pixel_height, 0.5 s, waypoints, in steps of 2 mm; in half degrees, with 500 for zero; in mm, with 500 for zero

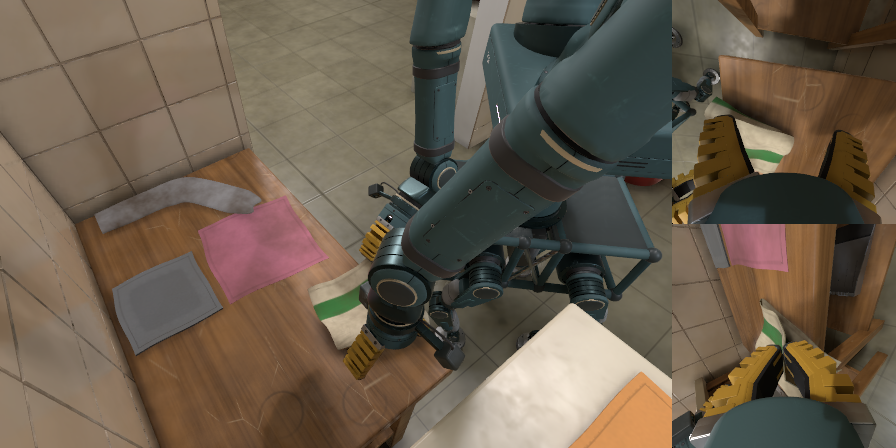R 51 624 460, -60 61 -52, 46 79 40, 0. L 58 562 244, -4 100 -4, -82 -5 -58, 79. Camera 1231, -2 76 65, 100 3 0

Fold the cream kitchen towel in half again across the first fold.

R363232348507495493499 L392350338498500504499
